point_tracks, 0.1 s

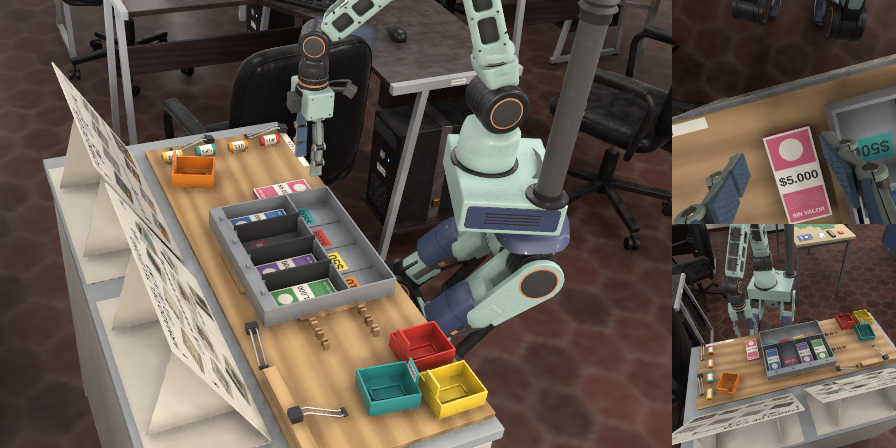R -61 -146 1861, -7 80 60, 42 57 -71, 71. Base. Camera 1103, 7 -80 -60
0: (310.3, 109.1, 1.789)
1: (299.2, 146.5, 1.893)
2: (315.6, 167.7, 1.829)
base: (0.000, 0.000, 0.000)

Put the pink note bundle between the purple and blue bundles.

0: (310.3, 110.2, 1.790)
1: (299.2, 147.5, 1.894)
2: (315.5, 168.8, 1.830)
